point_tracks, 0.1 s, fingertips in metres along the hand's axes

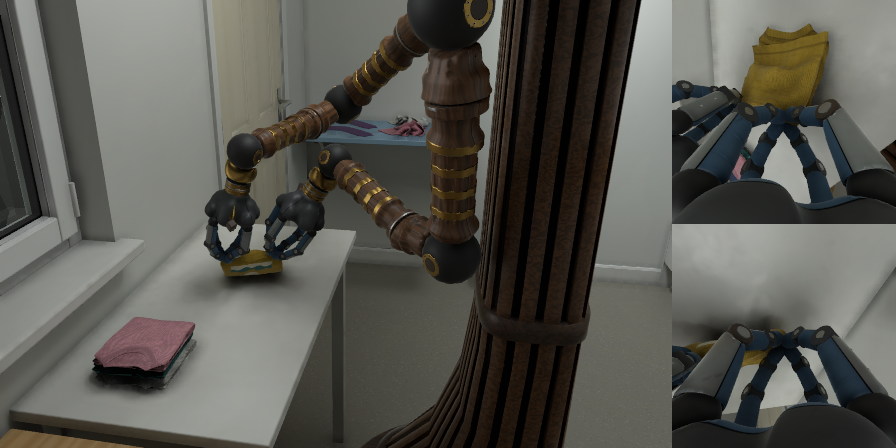R -280 78 1469, -25 87 43, -75 -45 48, 6, tips 0 -14 175, 10 -1 173, 0 11 173, -12 2 174. L -156 68 1485, -55 77 34, 51 -2 86, 6, tips 0 15 175, 9 2 173, 0 -11 174, -12 -3 175. Base. Camera 1521, -1 -92 -38
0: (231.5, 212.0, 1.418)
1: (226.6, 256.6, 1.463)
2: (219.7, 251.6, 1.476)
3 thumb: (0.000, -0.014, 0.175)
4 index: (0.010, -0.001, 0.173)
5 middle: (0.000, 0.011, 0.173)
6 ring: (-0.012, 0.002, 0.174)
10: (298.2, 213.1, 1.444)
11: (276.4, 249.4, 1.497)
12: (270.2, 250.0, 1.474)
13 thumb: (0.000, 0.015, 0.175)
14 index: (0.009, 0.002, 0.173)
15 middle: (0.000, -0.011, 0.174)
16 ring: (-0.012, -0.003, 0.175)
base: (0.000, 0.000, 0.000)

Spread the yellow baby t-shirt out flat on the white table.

0: (230.6, 208.3, 1.410)
1: (224.9, 252.6, 1.457)
2: (219.6, 248.8, 1.466)
3 thumb: (0.000, -0.009, 0.172)
4 index: (0.005, 0.000, 0.170)
5 middle: (0.000, 0.005, 0.169)
6 ring: (-0.005, 0.000, 0.170)
10: (297.7, 209.6, 1.438)
11: (275.1, 246.4, 1.486)
12: (270.3, 246.8, 1.469)
13 thumb: (0.000, 0.010, 0.173)
14 index: (0.004, 0.000, 0.170)
15 middle: (0.000, -0.005, 0.170)
16 ring: (-0.003, 0.000, 0.170)
